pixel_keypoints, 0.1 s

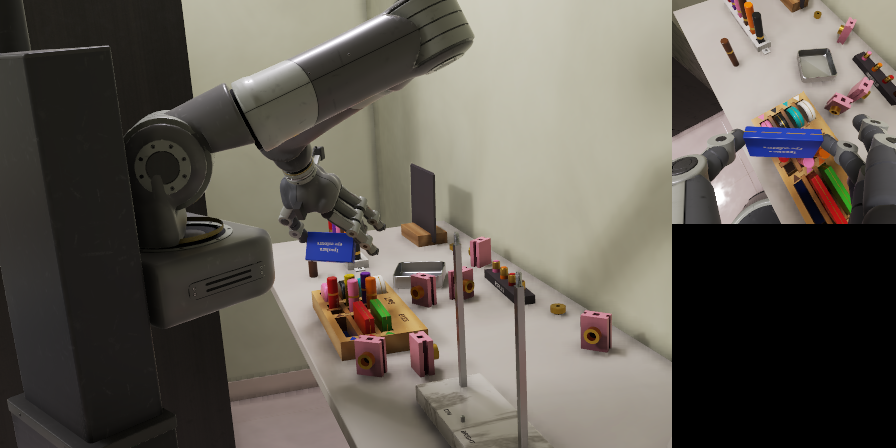R -12 21 1619, 29 64 71, 92 1 -38, 94, tips 0 -60 176, 30 94 176, 0 57 178, -30 94 176. Base. Camera 593, -8 -97 -24

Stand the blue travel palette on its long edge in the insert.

R467458490472512492515516487t500520499i500500500m500470496r500500500 B500500500
